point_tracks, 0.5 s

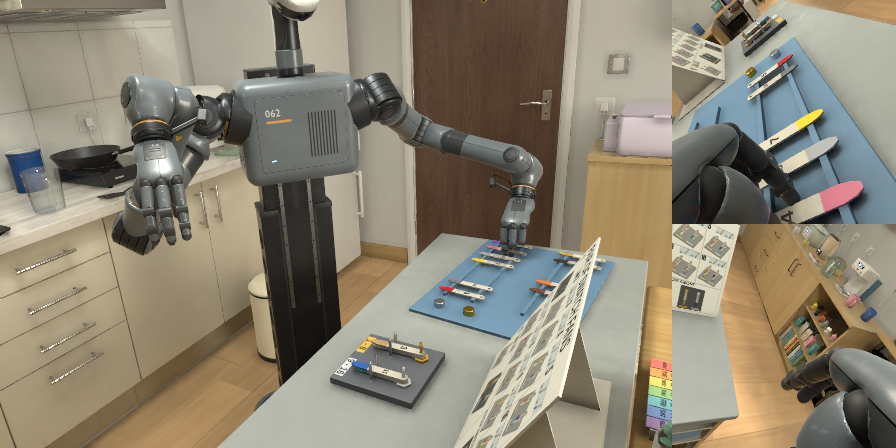R -262 -3 858, 8 93 35, 28 31 -91, 96, tips 17 -13 122, 29 106 123, 6 107 125, -18 107 121. L 465 66 1387, 8 94 34, 46 -33 82, 4, tips 17 -31 124, 25 -60 125, 6 -44 75, -13 -40 66. Base. Camera 596, -7 -94 -34
0: (162.8, 149.6, 0.817)
1: (176.6, 210.7, 0.911)
2: (177.0, 232.5, 0.806)
3: (0.017, -0.013, 0.122)
4: (0.029, 0.106, 0.123)
5: (0.006, 0.107, 0.125)
6: (-0.018, 0.107, 0.121)
10: (510.7, 204.9, 1.346)
11: (509.8, 245.8, 1.397)
12: (508.1, 249.2, 1.377)
13: (0.017, -0.031, 0.124)
14: (0.025, -0.060, 0.125)
15: (0.006, -0.044, 0.075)
16: (-0.013, -0.040, 0.066)
base: (0.000, 0.000, 0.000)

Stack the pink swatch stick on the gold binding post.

0: (162.7, 149.6, 0.817)
1: (176.5, 210.7, 0.911)
2: (176.9, 232.5, 0.806)
10: (509.6, 199.5, 1.335)
11: (508.6, 241.2, 1.384)
12: (507.3, 243.9, 1.367)
13: (0.018, -0.036, 0.122)
14: (0.025, -0.055, 0.123)
15: (0.006, -0.044, 0.072)
16: (-0.013, -0.040, 0.063)
